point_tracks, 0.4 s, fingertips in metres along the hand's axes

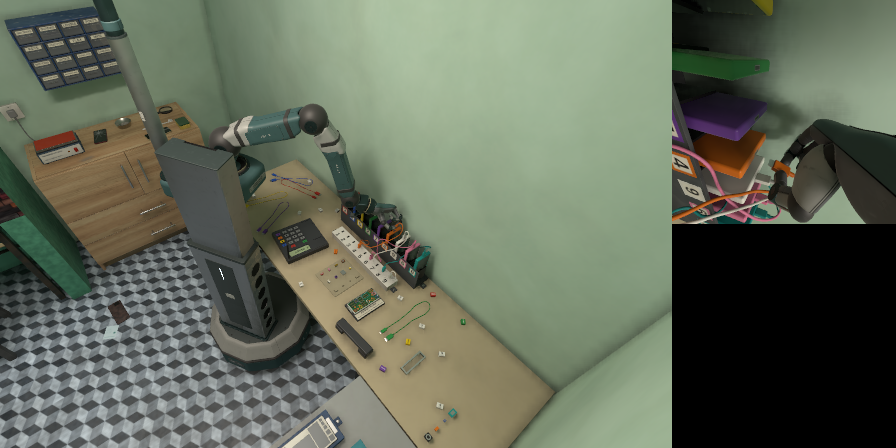R 253 16 1435, 56 83 -1, 77 -51 37, 1, tips 17 34 107, 19 54 107, 6 45 63. Base. Camera 1249, 1 -69 -73
0: (380.8, 202.3, 1.436)
1: (395.4, 228.2, 1.431)
2: (399.1, 225.5, 1.439)
3 thumb: (0.017, 0.034, 0.107)
4 index: (0.019, 0.054, 0.107)
5 middle: (0.006, 0.045, 0.063)
base: (0.000, 0.000, 0.000)

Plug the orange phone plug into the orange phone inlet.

0: (381.4, 203.9, 1.449)
1: (396.1, 229.3, 1.446)
2: (399.5, 226.8, 1.453)
3 thumb: (0.019, 0.048, 0.098)
4 index: (0.023, 0.038, 0.096)
